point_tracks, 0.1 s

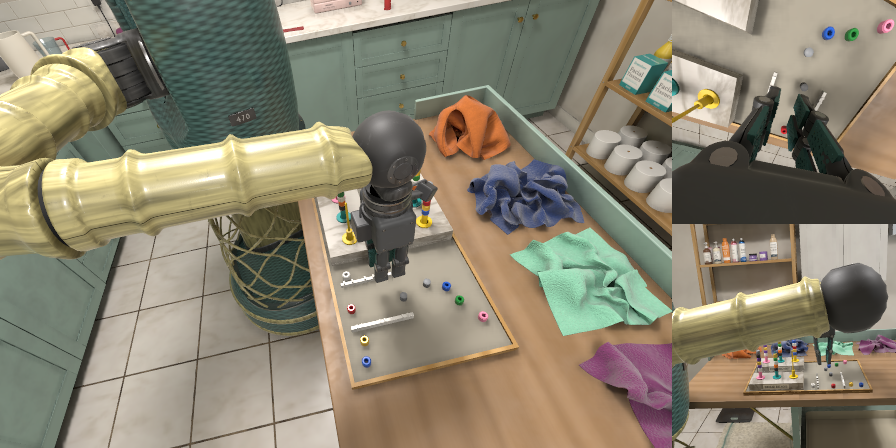R 84 65 560, 11 65 75, 26 71 -66, 21. Camera 1383, -11 -66 -75
0: (385.7, 213.7, 0.471)
1: (380.9, 252.7, 0.574)
2: (389.7, 271.9, 0.547)

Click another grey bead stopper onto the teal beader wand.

0: (395.1, 235.4, 0.476)
1: (389.1, 270.6, 0.579)
2: (398.2, 290.4, 0.552)
